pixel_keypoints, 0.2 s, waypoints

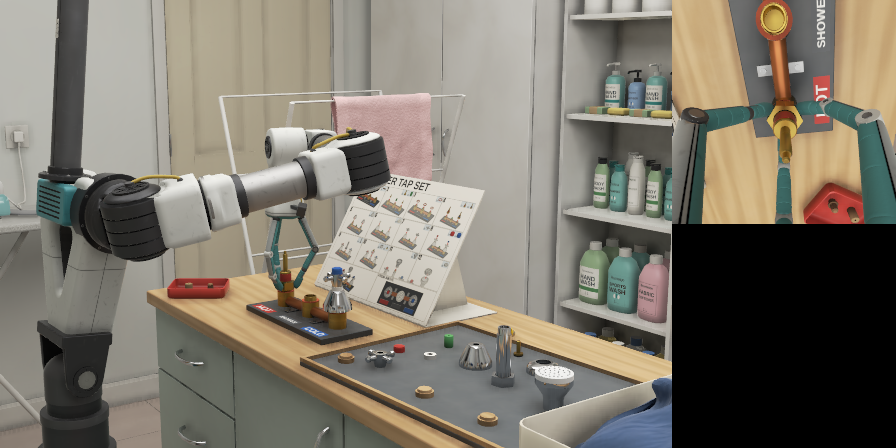R -106 125 2010, 0 98 18, -100 -1 5, 29, tips 0 -20 199, 18 11 199, -18 11 199. Base. Camera 1430, -1 -98 -18

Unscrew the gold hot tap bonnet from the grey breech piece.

R449503500456584506442587494t500524492i471483488m528484488 B500500500
